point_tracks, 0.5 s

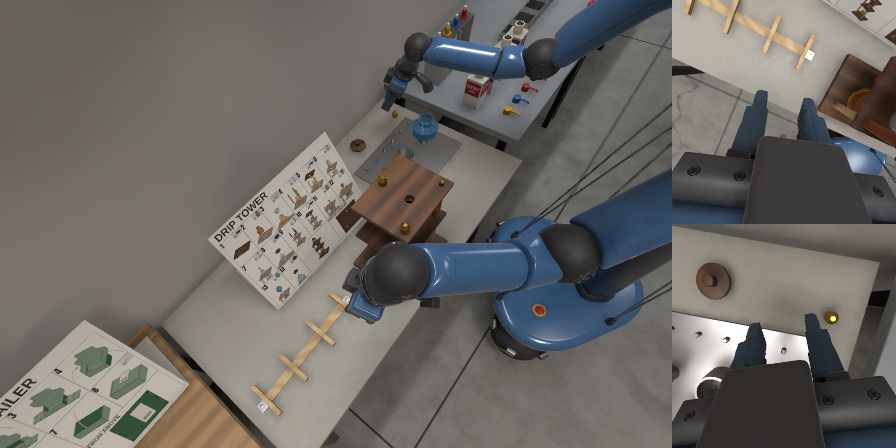R 174 -409 1214, -24 37 90, 33 -84 44, 41. L 40 142 684, -20 36 91, 40 -82 41, 33. Base. Camera 988, -12 -49 -86
0: (401.7, 73.9, 1.107)
1: (384.7, 107.0, 1.201)
2: (389.5, 94.2, 1.227)
10: (375.5, 286.0, 0.574)
11: (361.7, 286.2, 0.694)
12: (351.2, 311.6, 0.673)
base: (0.000, 0.000, 0.000)

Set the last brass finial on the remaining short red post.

0: (409.0, 79.5, 1.189)
1: (391.3, 108.5, 1.286)
2: (397.2, 96.7, 1.311)
10: (375.5, 286.0, 0.574)
11: (361.7, 286.2, 0.694)
12: (351.2, 311.7, 0.673)
